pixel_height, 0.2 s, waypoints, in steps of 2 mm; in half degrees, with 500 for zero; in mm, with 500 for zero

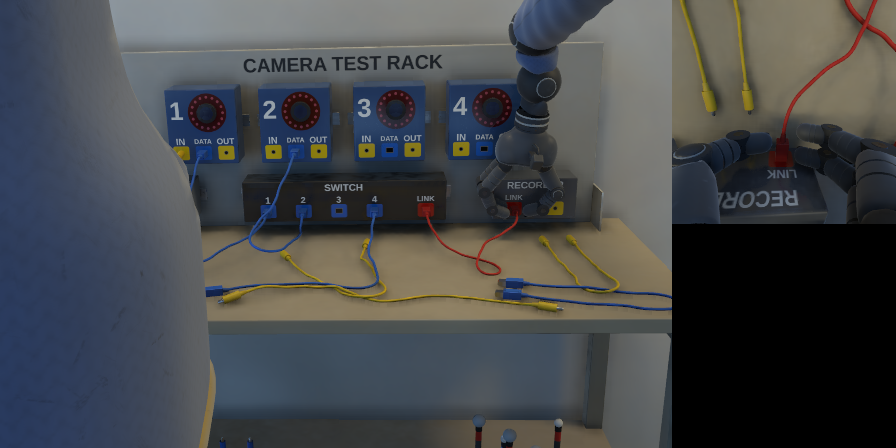R 330 445 1439, -8 98 18, -100 -9 3, 27, tips 0 -25 159, 15 23 160, -15 24 160. Camera 1294, -1 30 95, 100 3 0

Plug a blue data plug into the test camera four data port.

R514214424500500500499t500501500i500500500m500500500
